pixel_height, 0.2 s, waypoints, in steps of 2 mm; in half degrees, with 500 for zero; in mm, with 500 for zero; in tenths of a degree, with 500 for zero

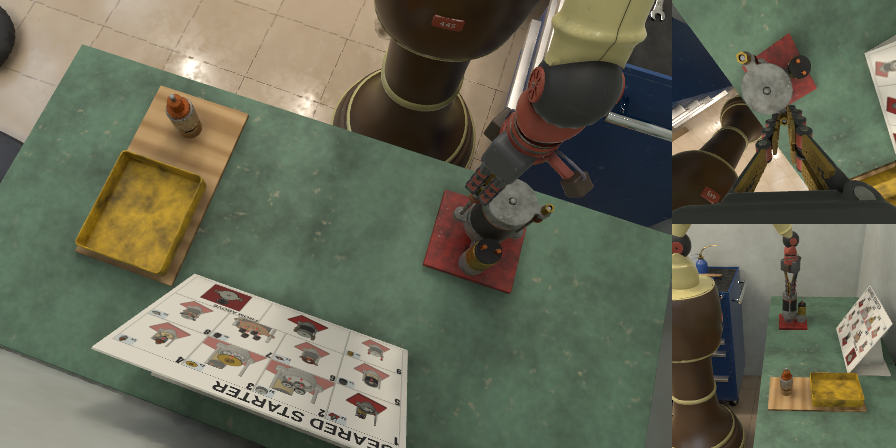R 241 693 263, -1 100 0, -74 -1 -68, 11. Base. Camera 1741, 1 96 28, 100 -1 0

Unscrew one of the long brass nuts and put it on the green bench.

R485185524500476500489 B500500500
